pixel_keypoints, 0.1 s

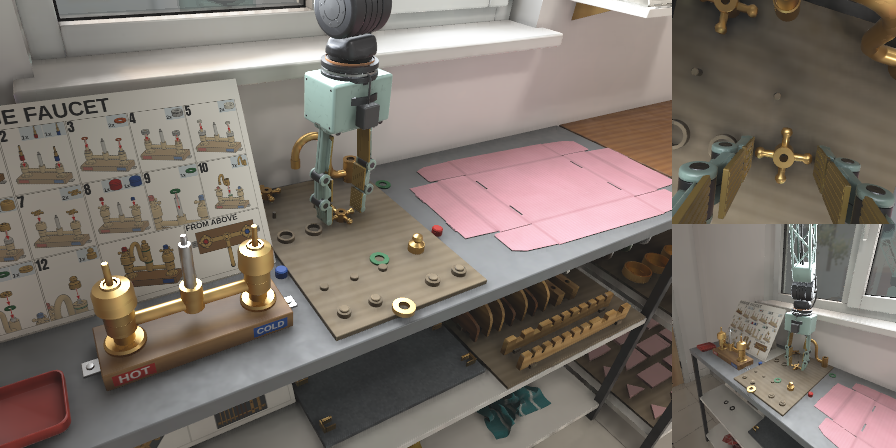R 11 -37 909, -4 83 56, 79 -32 53, 64. Camera 1303, 5 -83 -56

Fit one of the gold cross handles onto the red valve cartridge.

R508383503486483503522462504
